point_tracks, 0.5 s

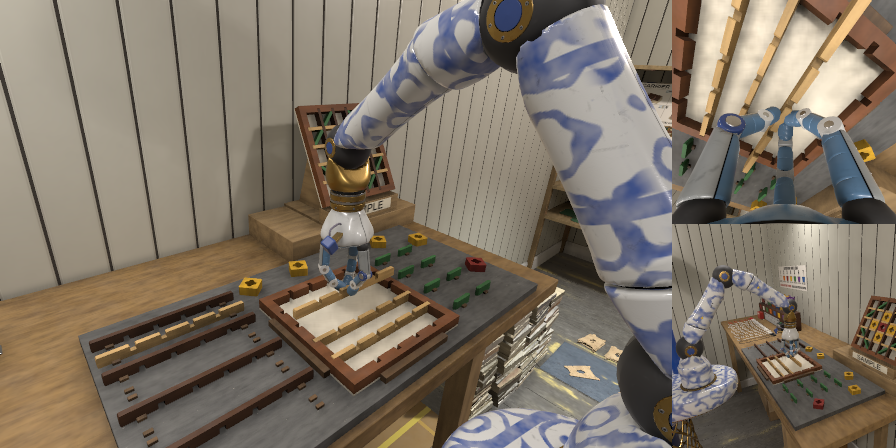R 20 112 701, 0 94 34, -65 -26 71, 2, tips 0 -13 146, 5 5 144, -5 5 145. Base. Camera 452, 4 -92 -39
0: (346.5, 222.3, 0.660)
1: (349.9, 286.7, 0.693)
2: (341.6, 282.1, 0.709)
3: (0.000, -0.013, 0.146)
4: (0.005, 0.005, 0.144)
5: (-0.005, 0.005, 0.145)
base: (0.000, 0.000, 0.000)

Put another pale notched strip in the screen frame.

0: (348.3, 227.0, 0.667)
1: (354.7, 292.1, 0.695)
2: (340.9, 284.3, 0.721)
3: (0.000, 0.010, 0.132)
4: (-0.017, -0.010, 0.124)
5: (0.018, -0.010, 0.124)
